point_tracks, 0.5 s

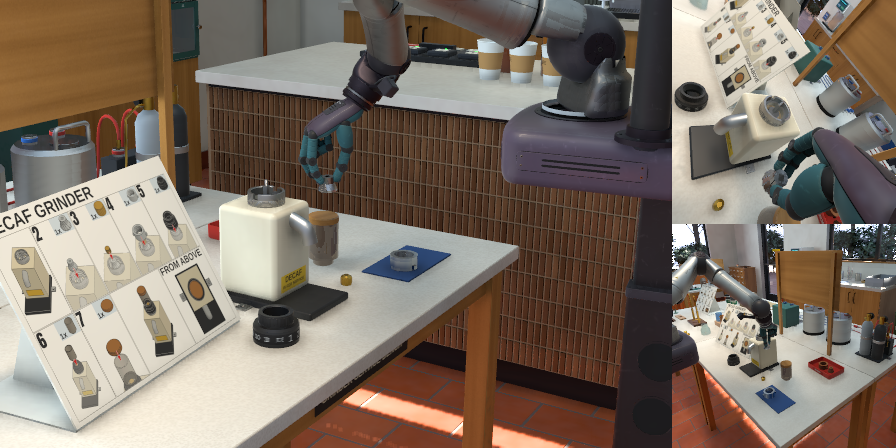R -14 -86 1865, 0 95 30, -98 7 -21, 15, tips 15 32 124, 24 63 126, 6 62 125, -10 42 56, -22 41 51. Base. Camera 675, 1 -95 -30
0: (326.8, 107.7, 1.828)
1: (336.9, 173.8, 1.868)
2: (317.5, 175.0, 1.861)
3: (0.015, 0.032, 0.124)
4: (0.024, 0.063, 0.126)
5: (0.006, 0.062, 0.125)
6: (-0.010, 0.042, 0.056)
7: (-0.022, 0.041, 0.051)
base: (0.000, 0.000, 0.000)

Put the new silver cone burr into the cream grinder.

0: (267.0, 86.4, 1.742)
1: (273.3, 155.8, 1.784)
2: (263.4, 157.6, 1.772)
3: (0.016, 0.042, 0.121)
4: (0.023, 0.058, 0.124)
5: (0.006, 0.058, 0.123)
6: (-0.010, 0.044, 0.055)
7: (-0.021, 0.041, 0.051)
